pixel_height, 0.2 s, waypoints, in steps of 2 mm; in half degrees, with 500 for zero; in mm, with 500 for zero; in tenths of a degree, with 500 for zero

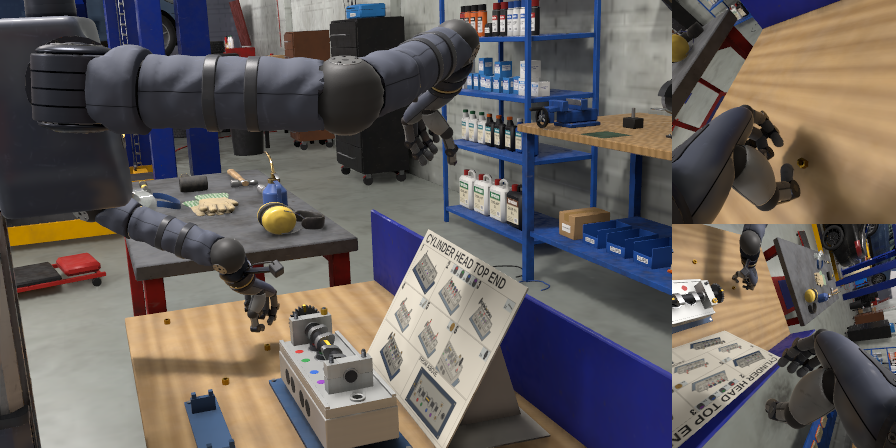R 161 218 1348, 32 92 23, -66 4 75, 44, tips 15 17 124, 21 76 126, 4 76 125, -12 77 122, -27 78 110. L -189 625 1646, 0 100 -1, -39 -1 -92, 13, tips 17 -27 107, 17 -67 108, 6 -43 74, -10 -40 66, -21 -39 60. Base. Camera 1452, -1 23 97, 100 5 0

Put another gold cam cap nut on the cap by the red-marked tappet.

R436157617500500500499t500500500i500501500m500501500r500499500l500500500 L264329412500500500499t501499500i500500500m500500500r500500500l500500500 B500500500
